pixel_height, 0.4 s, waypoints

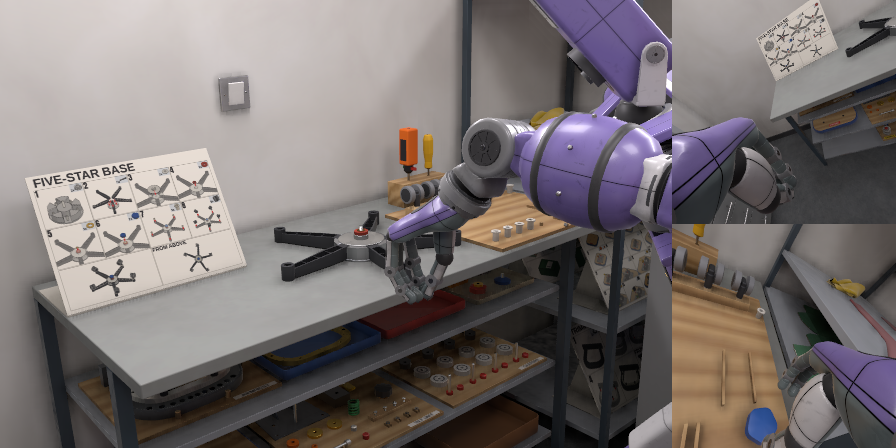R 641 491 1904, -1 100 0, -4 0 100, 54, tips 15 13 124, 24 81 125, 6 81 126, -10 40 66. L 99 360 880, 0 100 0, 87 0 -50, 0, tips 14 -41 123, 22 -50 125, 4 -50 125, -13 -51 122. Base. Camera 582, -1 29 96, 100 4 0

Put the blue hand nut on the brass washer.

R578204032501500499500t500500501i500500500m500500500r500500500 L422288222500500500501t501498499i500503499m500501499r500500500
